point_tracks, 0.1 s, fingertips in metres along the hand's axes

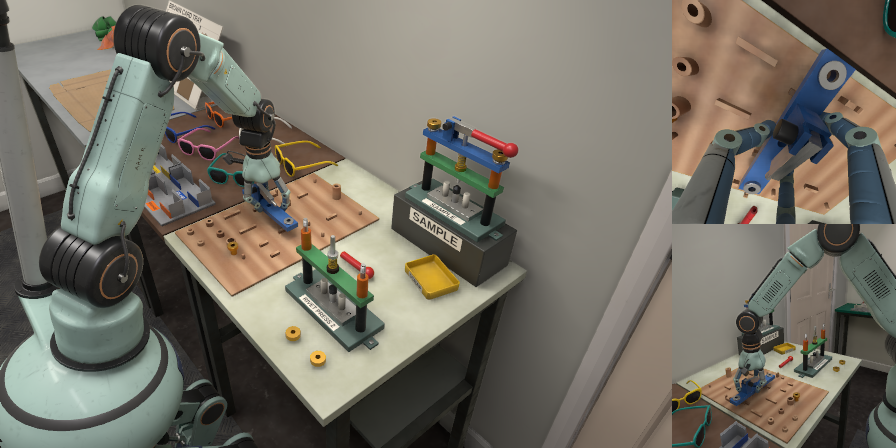R -178 -52 1318, 2 77 64, 78 -41 47, 55, tips 0 -19 149, 36 25 150, -35 25 150. Base. Camera 813, 0 -79 -61
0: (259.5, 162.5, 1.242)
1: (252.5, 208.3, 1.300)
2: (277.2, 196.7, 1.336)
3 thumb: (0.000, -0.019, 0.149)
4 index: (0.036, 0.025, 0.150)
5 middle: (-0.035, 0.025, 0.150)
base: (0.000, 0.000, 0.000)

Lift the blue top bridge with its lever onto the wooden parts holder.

0: (259.4, 165.2, 1.245)
1: (255.3, 209.5, 1.307)
2: (275.2, 200.1, 1.335)
3 thumb: (0.000, 0.000, 0.140)
4 index: (0.029, 0.014, 0.148)
5 middle: (-0.028, 0.014, 0.148)
